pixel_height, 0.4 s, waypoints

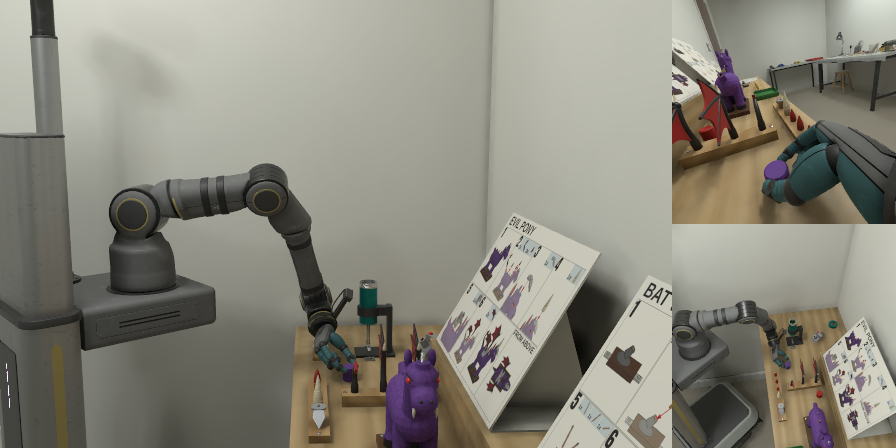R 24 511 1384, 67 57 -47, -58 0 -82, 14, tips 13 20 104, 13 56 105, 6 36 60. Base. Camera 540, 0 15 99, 100 0 0

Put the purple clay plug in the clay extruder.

R348337081500485500486t501512497i502489497m500500496 B500500500
